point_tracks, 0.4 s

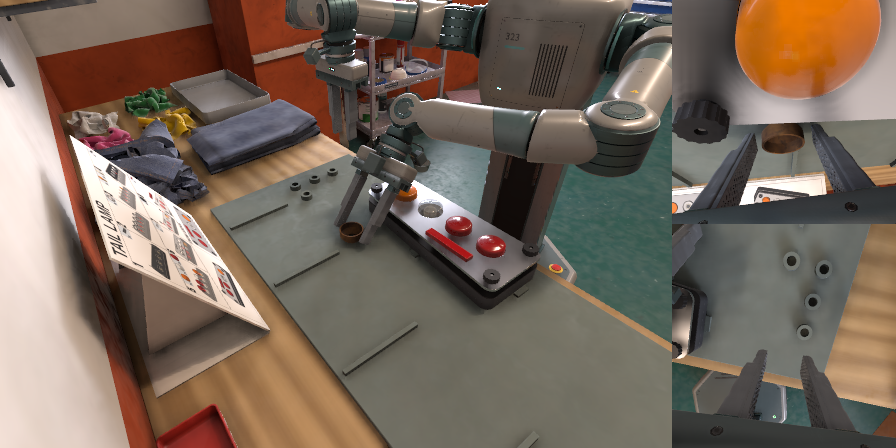R 20 -227 944, 7 78 62, -63 -45 63, 42. L 35 12 810, -43 89 17, 65 44 -62, 68. Base. Camera 546, -7 -78 -62
0: (340.5, 80.0, 0.869)
1: (351.8, 133.6, 0.924)
2: (335.2, 126.0, 0.963)
10: (377.8, 176.7, 0.790)
11: (366.6, 238.3, 0.782)
12: (338.0, 219.6, 0.837)
base: (0.000, 0.000, 0.000)

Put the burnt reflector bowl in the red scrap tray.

0: (340.4, 80.0, 0.869)
1: (351.7, 133.6, 0.924)
2: (335.2, 126.0, 0.963)
10: (377.5, 174.0, 0.786)
11: (362.4, 233.5, 0.786)
12: (340.9, 219.5, 0.827)
